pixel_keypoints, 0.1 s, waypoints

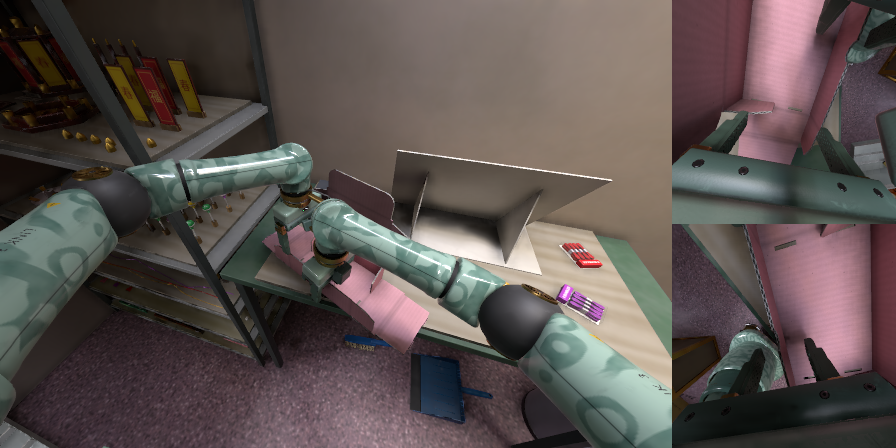R -22 146 568, -9 71 70, 66 -48 57, 56. L -87 35 635, -1 74 67, -65 50 -57, 96. Base. Head 11 43. Camera 547, 0 -73 -68

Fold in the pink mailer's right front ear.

R494521436477592442500561446 L463471517448545511483507517 B500500500 E498500
